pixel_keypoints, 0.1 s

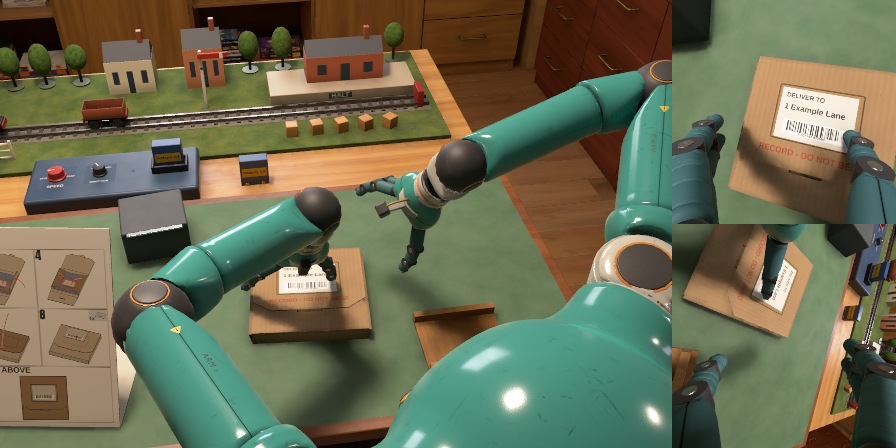R 84 4 1189, -38 36 85, -43 -89 18, 126, tips 0 -73 146, 12 72 146, -12 72 147. L -80 90 1222, -22 46 86, 96 -2 26, 126, tips 0 75 146, 12 -74 147, -12 -74 147. Base. Camera 920, 0 -76 -65

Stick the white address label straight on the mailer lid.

R584460500t500499500i500500500m500500500 L465543496494584496410590496t500499500i500501500m500501500 B500500500
